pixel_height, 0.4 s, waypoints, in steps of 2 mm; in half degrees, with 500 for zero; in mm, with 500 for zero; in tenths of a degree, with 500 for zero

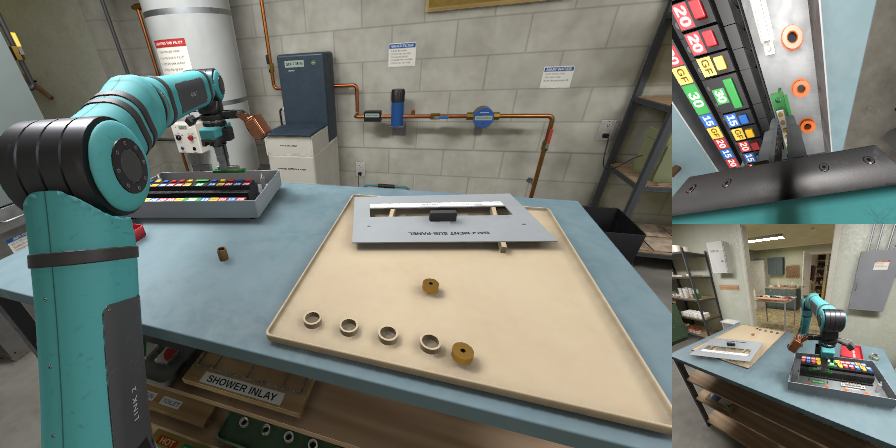R -359 281 909, 0 100 0, 11 0 99, 9. Base. Camera 1268, -3 49 87, 100 6 0

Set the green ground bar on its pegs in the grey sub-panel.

R225168488500500500491 B500500500
